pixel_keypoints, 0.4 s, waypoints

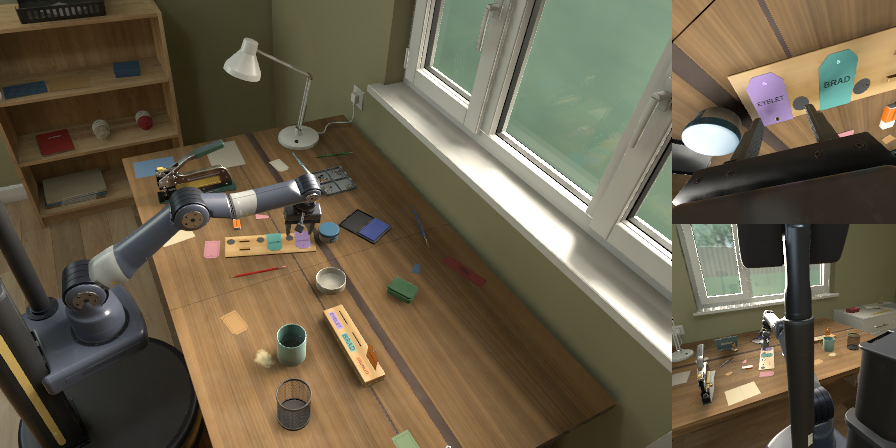R -121 22 1687, -17 56 81, -97 4 -24, 61. Base. Camera 1929, 5 -75 -66

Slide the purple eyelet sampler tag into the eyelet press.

R469508474477516487450520486 B500500500
